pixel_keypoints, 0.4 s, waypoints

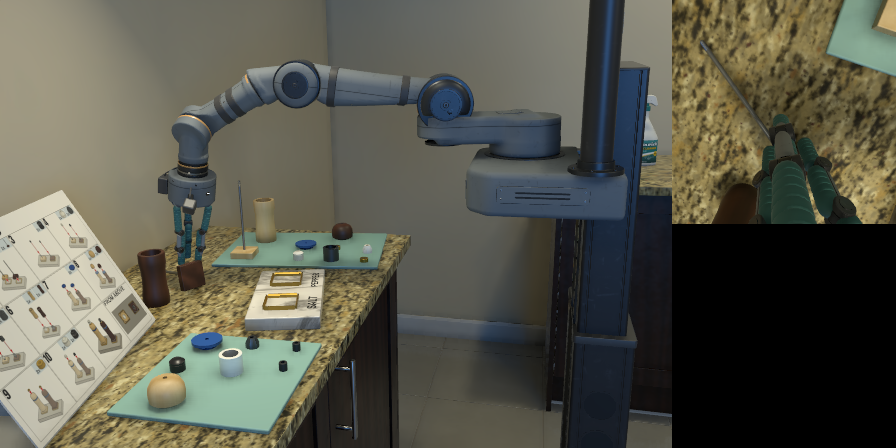R -328 72 1465, -13 91 40, 63 -24 74, 26. Base. Camera 512, -4 -96 -27

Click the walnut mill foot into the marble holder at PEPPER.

R355473499346552498359540501 B500500500
